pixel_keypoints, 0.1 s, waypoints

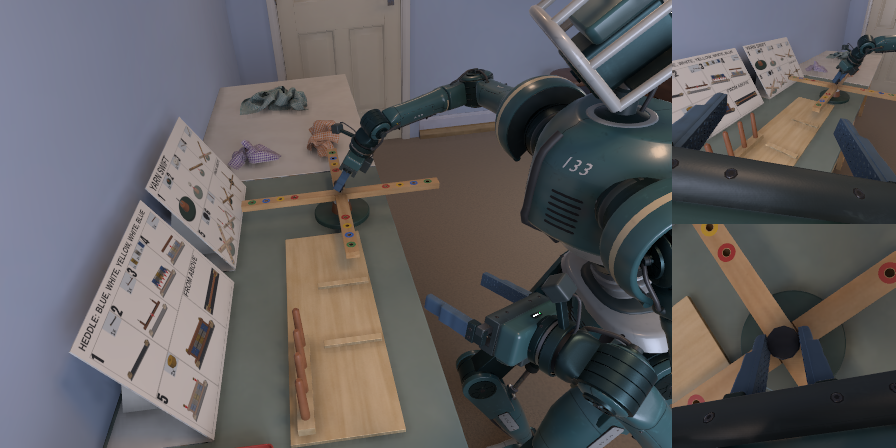R 12 -114 1364, -42 65 63, 29 -56 78, 30. L 177 95 677, -60 -35 72, 79 -18 58, 110. Base. Camera 786, -8 -82 -57

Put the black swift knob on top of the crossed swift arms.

R522389500500447495507429504 B500500500
